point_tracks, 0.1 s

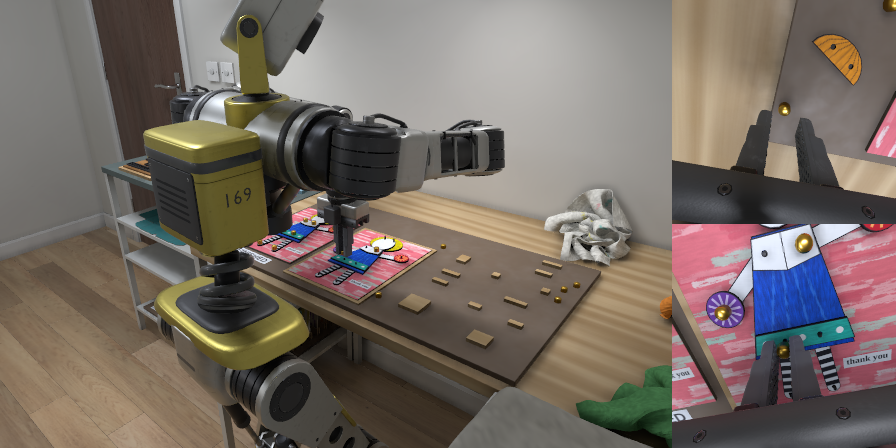R 18 57 1123, 3 92 40, 75 24 -61, 12. L 16 -112 1507, 3 92 40, -66 32 -68, 24. Base. Camera 555, -3 -92 -40
0: (341.4, 198.5, 1.075)
1: (337.5, 246.7, 1.133)
2: (348.4, 250.5, 1.113)
10: (339.0, 146.7, 1.459)
11: (335.4, 187.7, 1.492)
12: (344.9, 183.7, 1.522)
base: (0.000, 0.000, 0.000)

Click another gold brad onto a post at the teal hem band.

0: (342.0, 200.4, 1.077)
1: (339.9, 249.1, 1.131)
2: (346.9, 251.6, 1.118)
10: (339.2, 149.9, 1.462)
11: (335.6, 190.6, 1.495)
12: (345.1, 186.7, 1.525)
